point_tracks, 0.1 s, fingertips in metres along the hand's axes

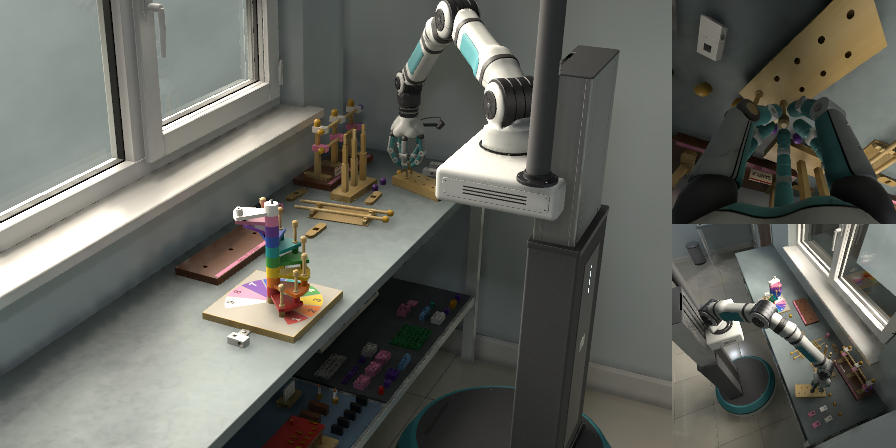R 217 -191 2980, 0 91 41, -78 25 -57, 23, tips 0 -17 147, 20 -7 147, 12 16 147, -13 17 147, -19 -6 147. Base. Camera 1865, 0 -91 -41
0: (407.2, 123.4, 2.931)
1: (411.2, 159.2, 2.992)
2: (400.8, 162.3, 2.967)
3 thumb: (0.000, -0.017, 0.147)
4 index: (0.020, -0.007, 0.147)
5 middle: (0.012, 0.016, 0.147)
6 ring: (-0.013, 0.017, 0.147)
7 little: (-0.019, -0.006, 0.147)
base: (0.000, 0.000, 0.000)

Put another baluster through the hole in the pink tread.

0: (407.1, 123.8, 2.931)
1: (409.9, 160.0, 2.990)
2: (401.9, 162.4, 2.971)
3 thumb: (0.000, -0.011, 0.147)
4 index: (0.015, -0.005, 0.147)
5 middle: (0.009, 0.011, 0.147)
6 ring: (-0.010, 0.013, 0.147)
7 little: (-0.014, -0.004, 0.147)
